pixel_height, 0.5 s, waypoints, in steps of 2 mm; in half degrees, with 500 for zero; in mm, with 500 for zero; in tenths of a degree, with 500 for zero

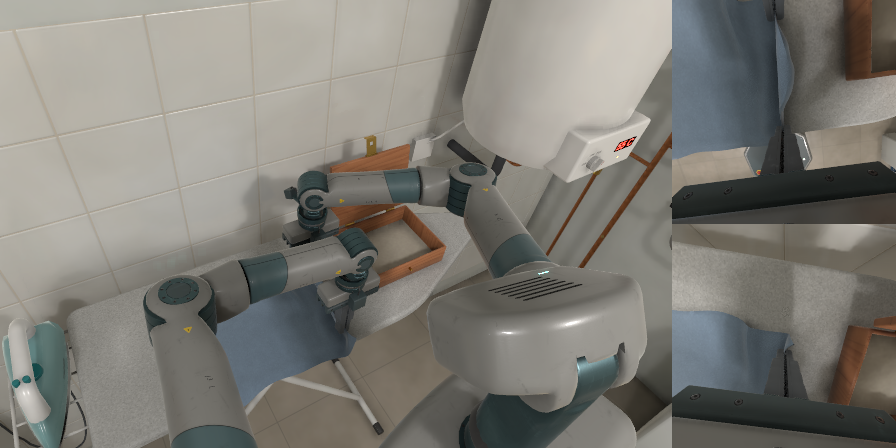R 2 910 765, -1 100 -1, 86 1 52, 2. L 88 908 595, -1 100 0, 86 1 51, 3. Base. Camera 1827, 6 70 71, 100 -8 0

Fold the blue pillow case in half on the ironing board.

R296258486502500497498 L329318487502500498497 B500500500
